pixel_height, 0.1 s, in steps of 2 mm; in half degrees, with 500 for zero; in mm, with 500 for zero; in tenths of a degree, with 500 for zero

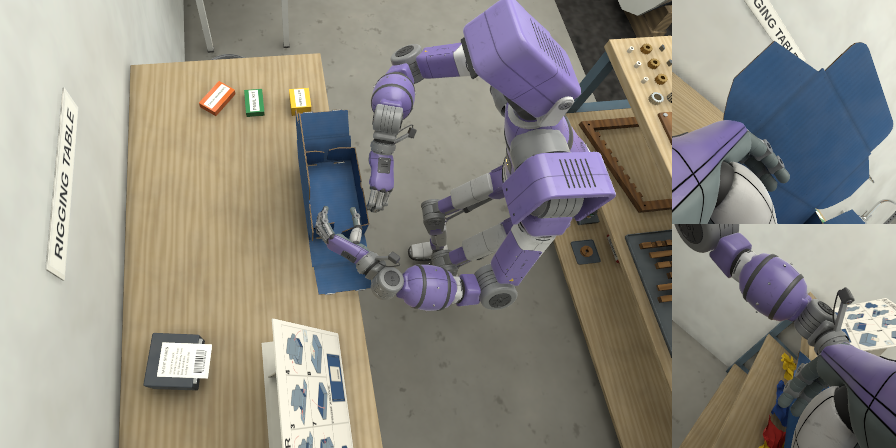R 184 1206 599, -19 97 -17, 9 -16 -98, 56, tips 15 12 124, 21 83 125, 4 83 125, -13 83 122. L 81 1154 527, -11 5 99, 98 17 10, 58, tips 15 -10 125, 21 -84 125, 4 -84 125, -13 -86 121. Base. Camera 2108, 6 92 39, 100 -6 0

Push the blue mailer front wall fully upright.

R373196450500500500499t500500500i500500500m500499500r500500500 L336214470503500493501t500500500i500500500m500500500r489495499 B500500500
